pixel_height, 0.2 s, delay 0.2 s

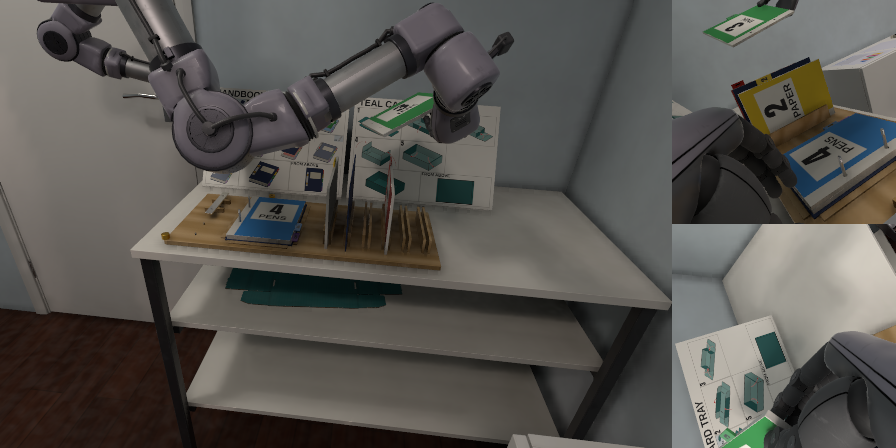R 208 143 741, -14 -2 99, 53 84 9, 0, tips 15 38 124, 21 53 125, 5 52 125, -11 51 121, -29 51 108. L -261 386 1016, 20 90 -39, -90 33 28, 30, tips 15 -24 124, 22 -69 126, 5 -69 125, -11 -40 66, -27 -38 60. Base. Camera 491, 2 48 88, 100 -5 0

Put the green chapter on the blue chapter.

R376123301513507527499t504532484i499484492m500490495r500497499l499500500 L232164105500500500501t500500500i500500500m500500500r500500500l500500500 B500500500
